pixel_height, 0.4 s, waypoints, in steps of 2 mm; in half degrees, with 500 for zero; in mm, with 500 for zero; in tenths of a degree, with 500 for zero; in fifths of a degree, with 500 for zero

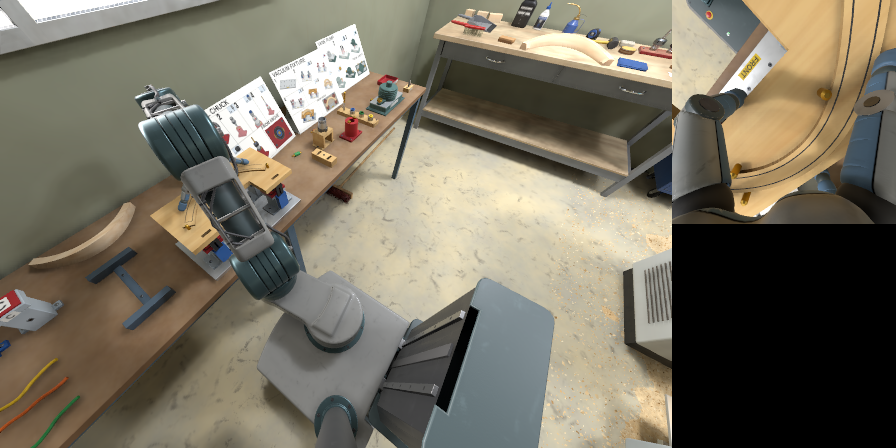R -393 547 532, 6 100 -2, -81 6 58, 128, tips 0 -75 158, 127 0 135, 0 72 159, -126 0 136. Base. Head -55 55. Camera 1545, 0 82 57, 100 0 0

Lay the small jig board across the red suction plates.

R220188494497500500485t500524500i493500507m500466498r507500507 B500500500
